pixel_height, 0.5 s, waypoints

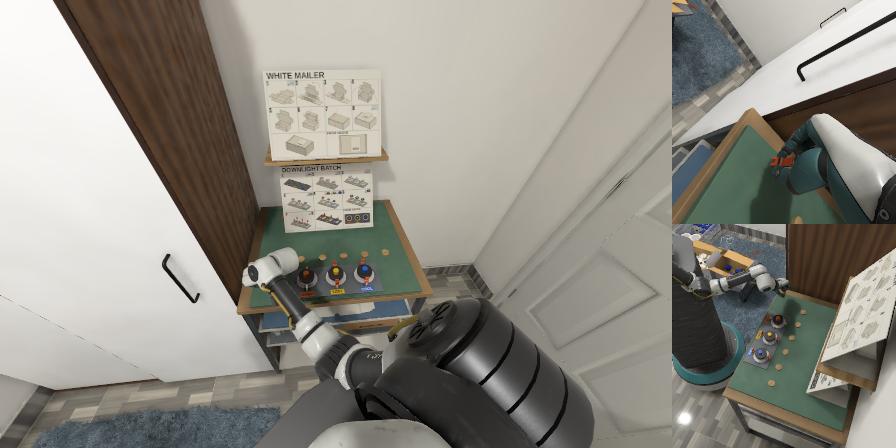R -269 693 444, -8 94 33, -99 -5 -10, 1, tips 15 34 124, 16 56 125, 7 44 68, -10 40 59, -21 39 54. Base. Head -43 42. Camera 753, 0 67 74, 100 0 0

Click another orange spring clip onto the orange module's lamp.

R288267088500498501500t503526489i505476488m500500496r499502497l500501498 B500500500
